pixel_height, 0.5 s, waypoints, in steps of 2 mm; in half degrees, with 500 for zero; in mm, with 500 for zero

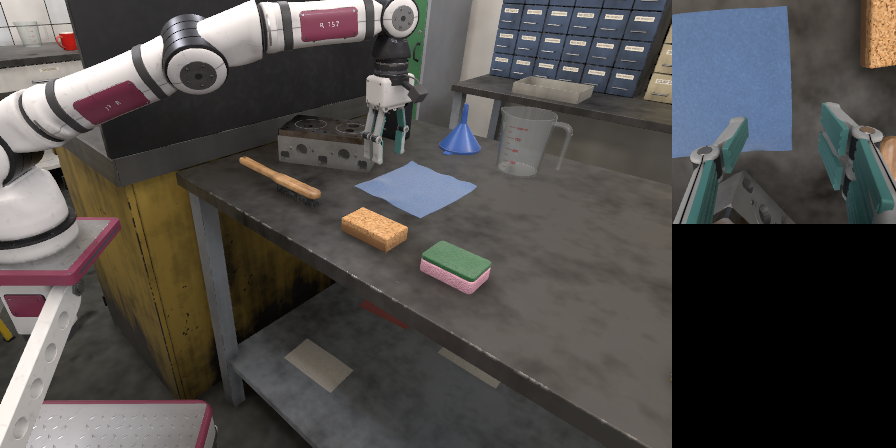R 108 307 832, 2 100 1, -79 2 -61, 61. Camera 1281, 1 50 86, 100 -1 0

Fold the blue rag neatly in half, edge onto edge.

R391150483504499495507
